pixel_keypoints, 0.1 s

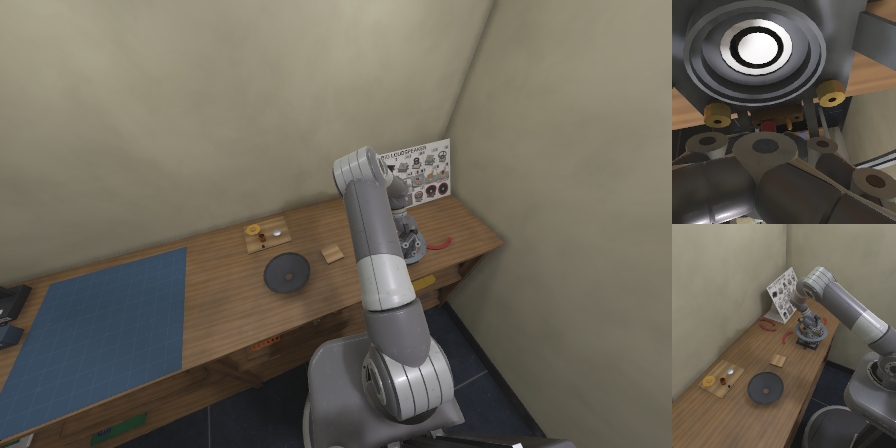R 291 130 927, 25 94 23, 97 -26 0, 10, tips 0 -29 165, 30 -54 61, 0 4 174, -30 -55 58. Base. Camera 864, 0 -66 -75

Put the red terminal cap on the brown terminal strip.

R564495490567538490571536490t500500501i500500499m500500500r500501500 B500500500
